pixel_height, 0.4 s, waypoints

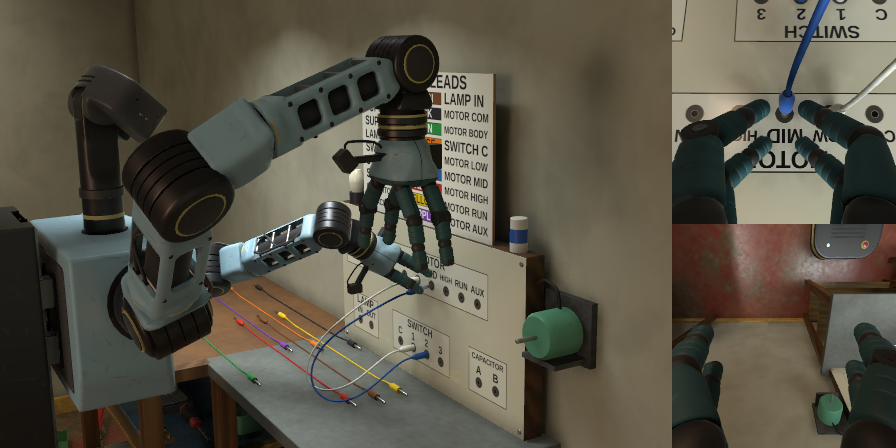R 76 248 1047, 0 100 0, -47 0 88, 112, tips 19 -66 131, 19 66 131, -19 66 131, -19 -66 131. L 143 456 1650, 72 58 38, -46 0 89, 22, tips 18 19 131, 19 -19 131, -19 -19 131, -19 18 131. Base. Camera 691, -1 20 98, 100 3 0

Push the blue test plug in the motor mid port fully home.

R402245443i500500500m500500500 L409280233512500477501t500500500i500500500m500500500r500500500
